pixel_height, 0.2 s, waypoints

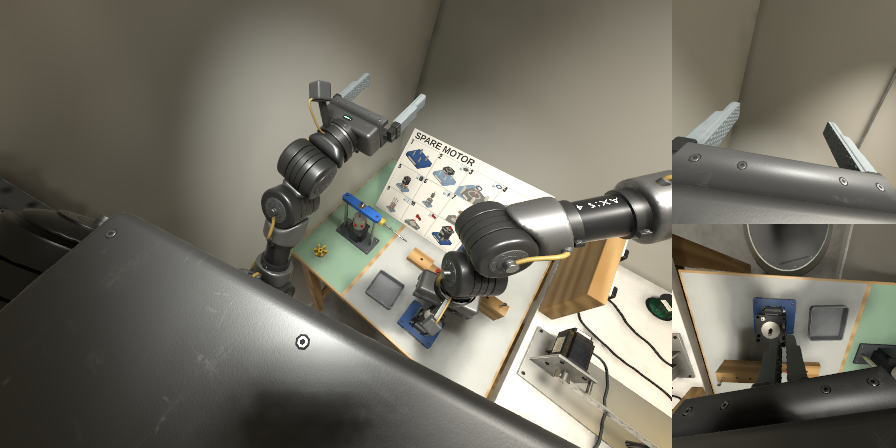R 217 584 145, 0 100 0, -90 0 44, 8. L 96 249 434, 68 -20 70, 71 -7 -70, 110. Base. Camera 771, 0 85 53, 100 0 0

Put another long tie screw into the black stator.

R429306180500500500492 L389091522 B500500500
